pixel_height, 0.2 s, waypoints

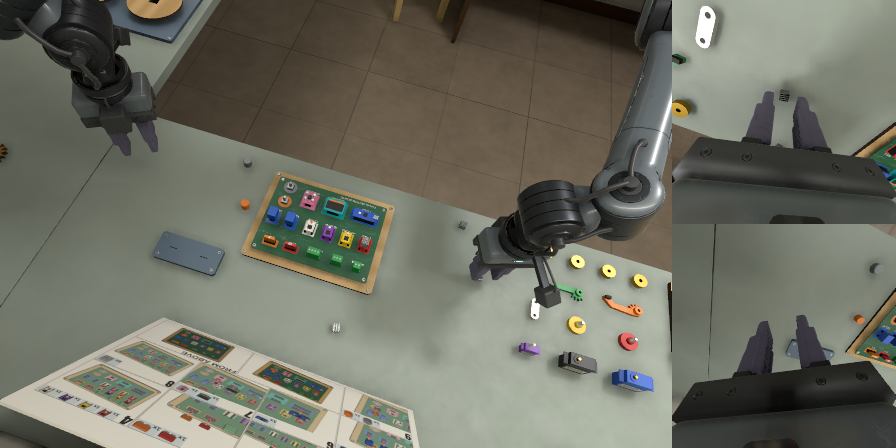R -271 571 419, 0 100 0, 97 0 23, 31. L 310 661 252, 0 100 0, -100 0 -4, 26. Base. Camera 703, 7 89 45, 100 -8 0

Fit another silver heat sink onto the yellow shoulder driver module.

R138142132 L482271032500500500500 B500500500
